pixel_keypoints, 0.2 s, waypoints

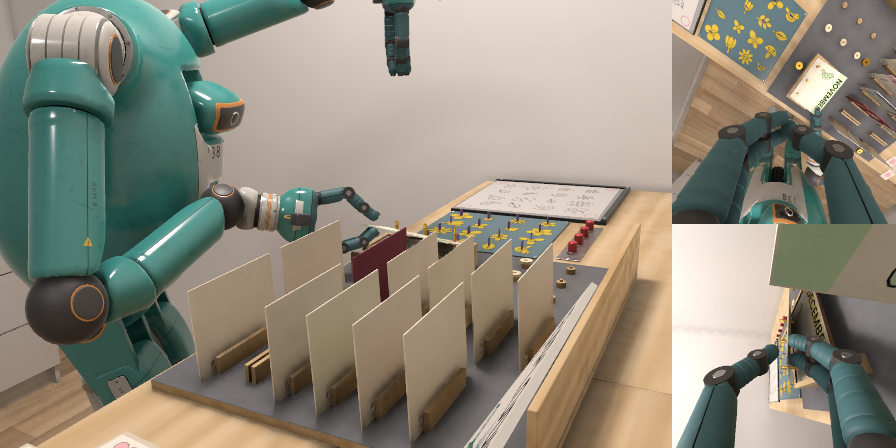R 53 -1 1059, 98 11 13, -11 99 3, 10, tips 0 -14 145, 12 13 146, -12 12 146. L 107 -265 1105, 5 96 26, 3 26 -96, 0, tips 0 5 145, 12 -3 146, -12 -3 146. Base. Camera 375, -5 -96 -26

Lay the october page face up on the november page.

R458486500533482500530514500t500499500i500501500m500501501 L561152500t500499499i500501500m500501500
